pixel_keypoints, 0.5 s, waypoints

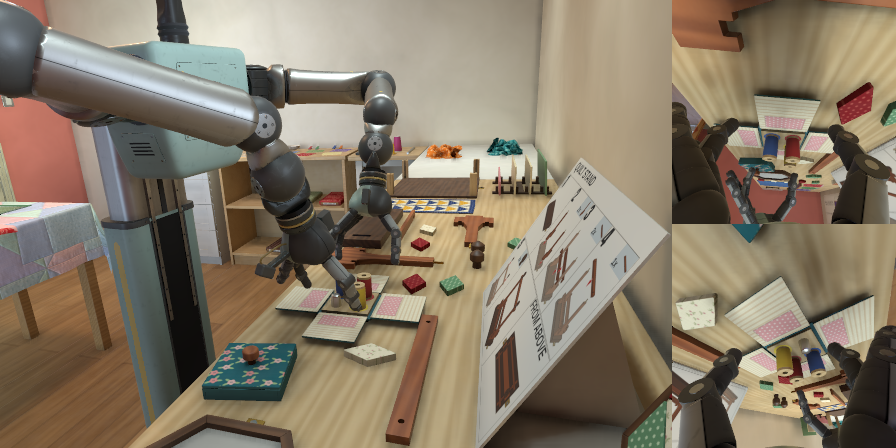R -13 114 774, 30 79 54, -70 -20 68, 101, tips 0 -60 145, 23 100 131, 0 59 147, -23 102 129. L 64 65 965, -10 99 -14, 95 5 -32, 105, tips 0 62 145, 23 -102 129, 0 -61 147, -23 -100 132. Camera 397, -6 -96 -28

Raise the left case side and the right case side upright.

R474527432525620468454606423t500498500i500503497m500502500r500501500 L534462500559547499499541501t500500500i500500501m500500500r500496496
